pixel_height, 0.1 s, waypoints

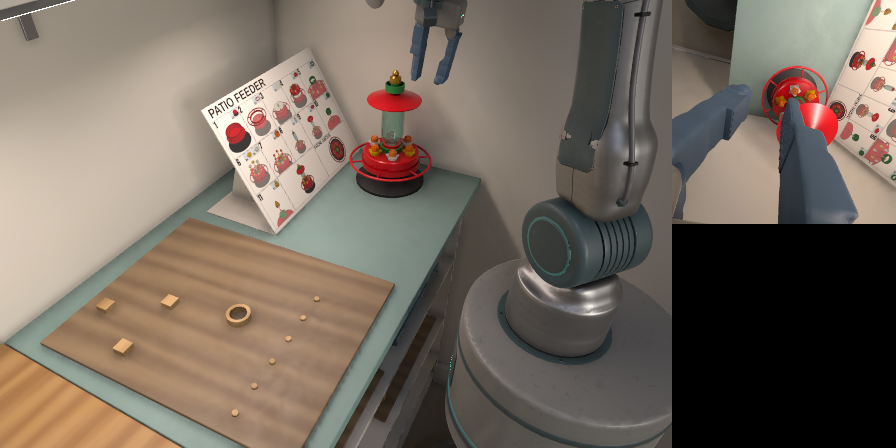R 161 379 983, -8 100 4, -87 -9 48, 34. Base. Camera 694, -1 61 79, 100 1 0

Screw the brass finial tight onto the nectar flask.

done
